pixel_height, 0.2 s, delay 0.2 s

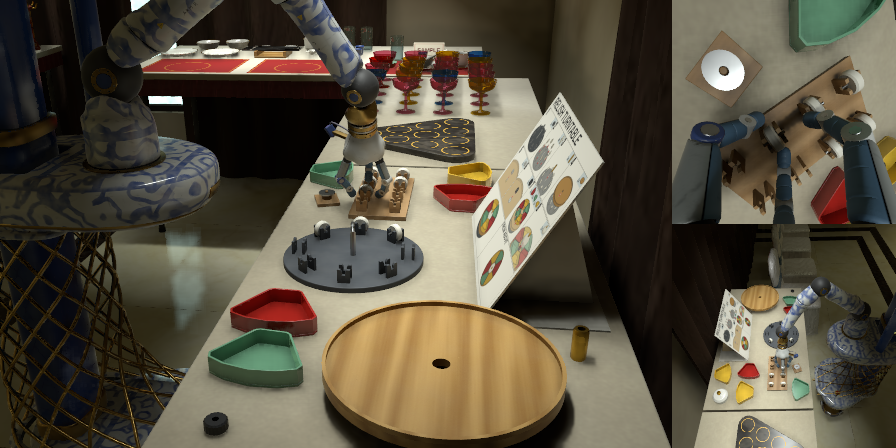R 54 538 1466, 6 94 34, 94 -17 31, 50, tips 0 -33 147, 29 16 147, -28 16 147. Base. Camera 574, -1 39 92, 100 2 0

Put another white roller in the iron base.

R366185036500500500489t500506500i496498500m505497500 B500500500
